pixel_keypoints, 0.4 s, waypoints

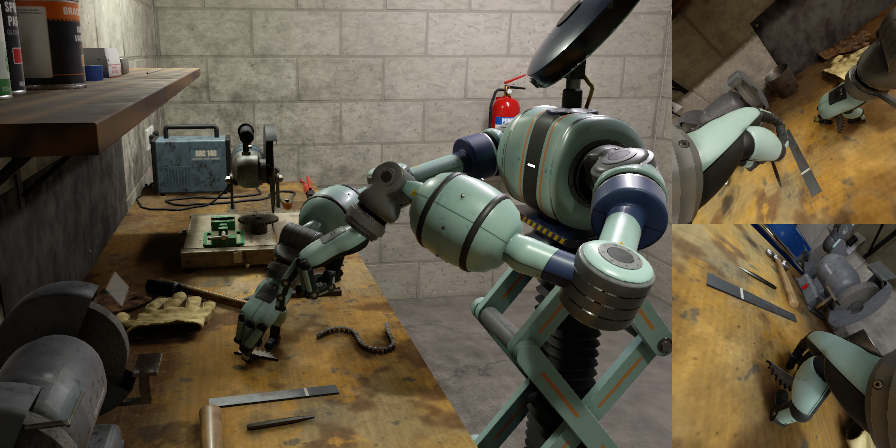R -136 236 1144, -20 93 32, -45 20 -87, 21, tips 16 21 106, 17 72 107, 7 43 74, -10 40 66. L -23 128 998, -2 97 25, 99 -2 17, 0, tips 33 -78 95, 28 -109 121, 5 -40 64, -10 -37 59. Camera 1380, 0 -97 -26

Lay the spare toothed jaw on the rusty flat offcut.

R434610501428695498417706504t501505501i501494500m500500500r500500500 L485511500490622500477623500t500500500i500501501m500500500r500500500
